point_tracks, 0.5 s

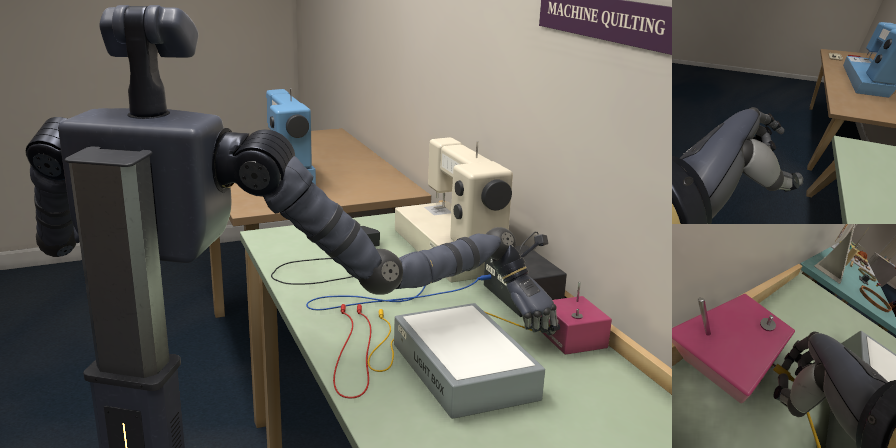R 463 242 1752, 20 88 44, 44 32 -84, 1, tips 18 35 106, 19 56 108, 7 45 62, -10 43 55, -22 42 50. L -401 -72 2130, 44 57 69, 71 25 -66, 48, tips 15 -4 124, 15 -89 125, 6 -43 74, -10 -40 66, -21 -39 60. Base. Camera 894, -1 -93 -36
0: (537.2, 286.2, 1.699)
1: (538.8, 329.3, 1.760)
2: (544.9, 333.3, 1.743)
3: (0.018, 0.035, 0.106)
4: (0.019, 0.056, 0.108)
5: (0.007, 0.045, 0.062)
6: (-0.010, 0.043, 0.055)
7: (-0.022, 0.042, 0.050)
10: (161.6, 169.2, 2.047)
11: (195.1, 199.4, 2.108)
12: (180.5, 193.7, 2.153)
13: (0.015, -0.004, 0.124)
14: (0.015, -0.089, 0.125)
15: (0.006, -0.043, 0.074)
16: (-0.010, -0.040, 0.066)
17: (-0.021, -0.039, 0.060)
base: (0.000, 0.000, 0.000)

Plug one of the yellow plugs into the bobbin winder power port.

0: (542.4, 284.5, 1.705)
1: (544.6, 327.6, 1.766)
2: (550.2, 331.6, 1.749)
3: (0.021, 0.059, 0.091)
4: (0.024, 0.034, 0.090)
5: (0.007, 0.045, 0.063)
6: (-0.011, 0.042, 0.056)
10: (162.2, 169.2, 2.047)
11: (195.7, 199.3, 2.108)
12: (181.0, 193.7, 2.153)
13: (0.015, -0.003, 0.124)
14: (0.015, -0.090, 0.125)
15: (0.007, -0.043, 0.073)
16: (-0.010, -0.040, 0.065)
